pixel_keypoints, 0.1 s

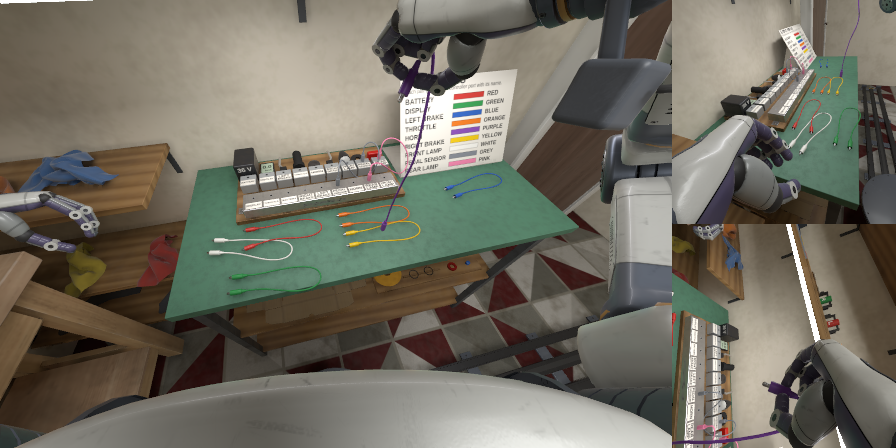R 87 -174 271, 0 0 100, -89 -46 0, 1, tips 18 34 106, 19 56 107, 6 45 63, -10 43 56, -22 41 51. L -495 28 429, 50 69 52, -60 71 -36, 24, tips 15 -28 124, 21 -66 125, 4 -66 125, -12 -67 122, -27 -69 109. Base. Camera 539, 0 -61 -79

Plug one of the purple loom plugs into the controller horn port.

R657149583597296547586288547t500506497i501493496m500500500r499500500l501500500 L162448500233531503253510498t500500500i500500499m500501500r500500500l500500500 B500500500
